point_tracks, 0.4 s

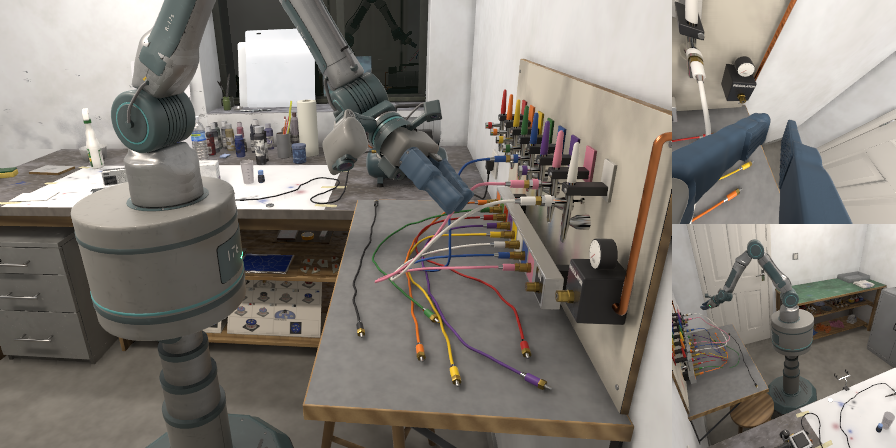R 164 -33 694, 50 69 -52, -72 -1 -69, 19. Base. Camera 1363, -4 -92 -38
0: (402.9, 147.7, 0.757)
1: (459.3, 200.3, 0.707)
2: (443.9, 199.2, 0.680)
base: (0.000, 0.000, 0.000)

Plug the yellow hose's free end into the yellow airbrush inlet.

0: (417.0, 187.5, 0.763)
1: (451.3, 251.3, 0.696)
2: (427.3, 250.4, 0.684)
